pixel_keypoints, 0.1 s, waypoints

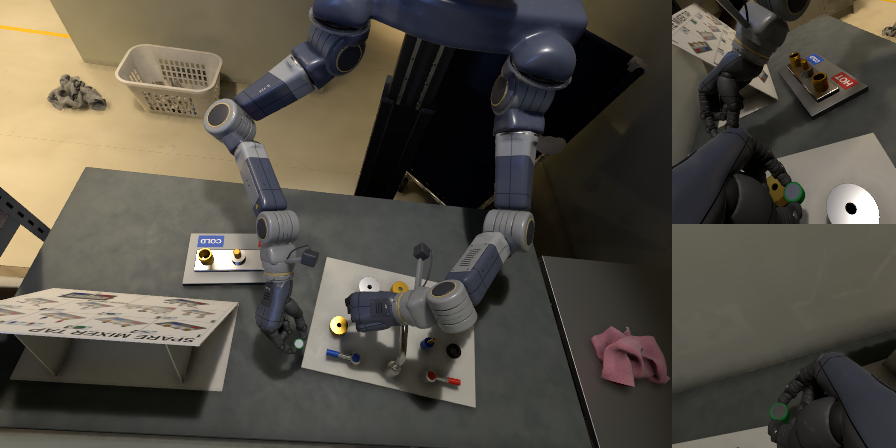R -77 238 702, 45 75 47, -58 65 -48, 5, tips 15 36 124, 15 69 125, 7 44 73, -10 40 65, -21 39 59. L 55 180 760, -12 29 95, 99 2 12, 9, tips 15 -29 124, 16 -62 125, 7 -44 66, -10 -42 59, -22 -40 54. Base. Camera 828, 12 -51 -85

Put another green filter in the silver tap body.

R413585479451640478444651482t501511496i501488497m500500497r500500498l500500498 L528594468519602473510604472t500495499i500505499m500500499r500500500l501500499 B500500500
